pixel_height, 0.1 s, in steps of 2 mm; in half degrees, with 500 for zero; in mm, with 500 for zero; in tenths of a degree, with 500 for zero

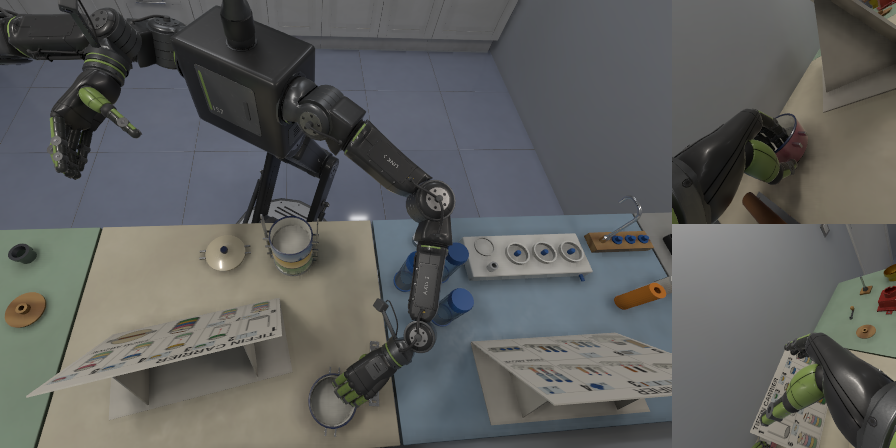R -346 432 359, 54 23 -81, -84 18 -51, 96, tips 15 -12 123, 21 106 124, 4 106 125, -13 107 122, -28 104 102. L 80 877 60, -36 92 -17, 73 39 56, 25, tips 15 -27 124, 21 -68 125, 4 -66 125, -13 -66 122, -28 -68 109. Base. Camera 1764, 6 87 48, 100 -7 0

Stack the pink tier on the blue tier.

R098148666t500500500 L344379444500500500493t500497500i500503500m500505500r500505500l500505500 B500500500
